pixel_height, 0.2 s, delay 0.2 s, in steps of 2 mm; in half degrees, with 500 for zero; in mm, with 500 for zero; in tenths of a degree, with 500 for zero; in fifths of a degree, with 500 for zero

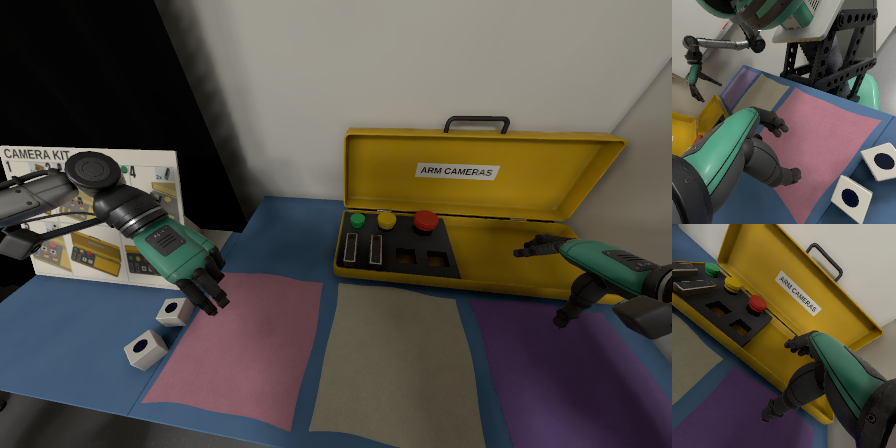R 331 340 204, -2 98 21, -2 -21 98, 96, tips 15 -12 123, 21 106 124, 4 106 125, -13 107 122, -28 104 102. L -243 346 198, 1 100 0, -85 1 52, 61, tips 15 -9 125, 24 -85 126, 6 -85 126, -10 -40 66, -22 -39 59. Base. Head 8 30. Camera 1208, -2 69 73, 100 3 0

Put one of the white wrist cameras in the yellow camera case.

R540283434t500500500i500500500r500500500 L145319429499518501499t500500500i500500500m500500500r500500499l500500500 B500500500 E500500
